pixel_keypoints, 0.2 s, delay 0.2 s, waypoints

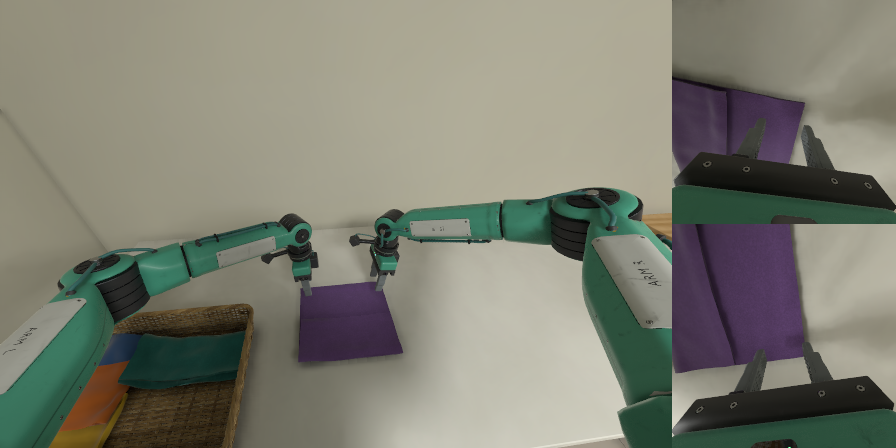R 127 177 765, -11 84 54, -12 -55 83, 50. L -87 188 752, 10 83 55, -10 -54 84, 50. Base. Head -5 36. Camera 645, 0 -81 -59

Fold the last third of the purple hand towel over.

R546538515541596509535568518 L464545517471575520471603511 B500500500 E500500
